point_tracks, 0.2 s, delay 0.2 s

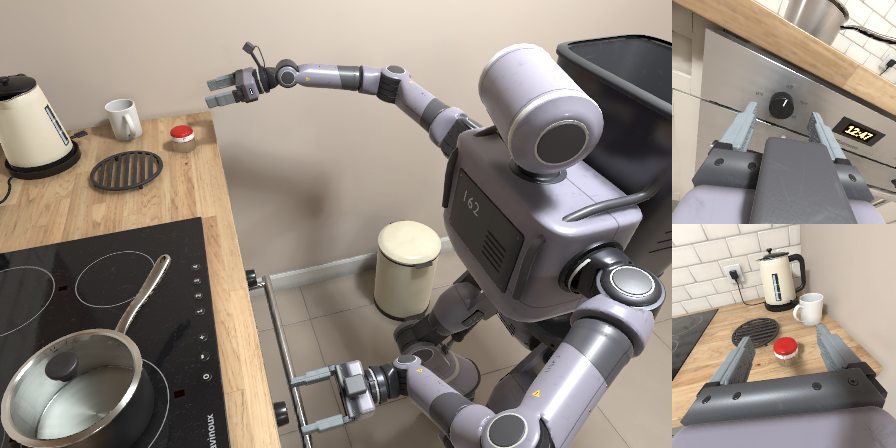R -332 -349 1218, -97 25 2, -16 -67 73, 87. L -61 327 823, -96 19 -21, -27 -79 54, 74. Camera 1593, 0 -76 -65
0: (254.3, 81.0, 1.216)
1: (210.2, 101.9, 1.179)
2: (211.7, 83.5, 1.257)
10: (364.3, 386.7, 0.848)
11: (295.5, 378.8, 0.849)
12: (307.7, 431.4, 0.798)

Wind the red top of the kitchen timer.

0: (247.3, 84.3, 1.216)
1: (203.1, 105.7, 1.180)
2: (205.1, 87.0, 1.258)
10: (362.2, 389.1, 0.846)
11: (293.3, 381.1, 0.846)
12: (305.4, 434.0, 0.795)
